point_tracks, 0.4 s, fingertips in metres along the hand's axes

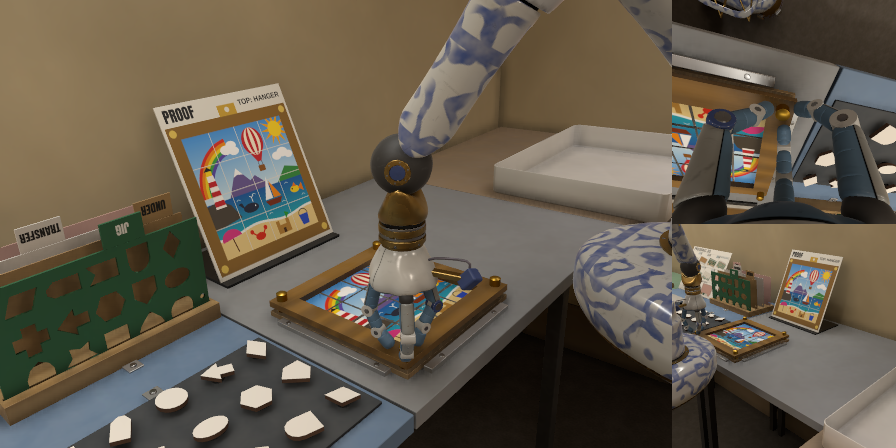R 92 161 800, 5 93 38, -86 23 -45, 27, tips 0 -22 147, 19 11 146, -19 11 147. Base. Camera 1321, -6 -93 -37
0: (401.5, 261.6, 0.755)
1: (416.3, 335.4, 0.811)
2: (388.2, 346.7, 0.789)
3 thumb: (0.000, -0.022, 0.147)
4 index: (0.019, 0.011, 0.146)
5 middle: (-0.019, 0.011, 0.147)
base: (0.000, 0.000, 0.000)

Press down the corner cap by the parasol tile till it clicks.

0: (402.1, 264.4, 0.757)
1: (415.9, 338.2, 0.812)
2: (389.6, 348.8, 0.792)
3 thumb: (0.000, -0.019, 0.147)
4 index: (0.017, 0.010, 0.146)
5 middle: (-0.015, 0.010, 0.146)
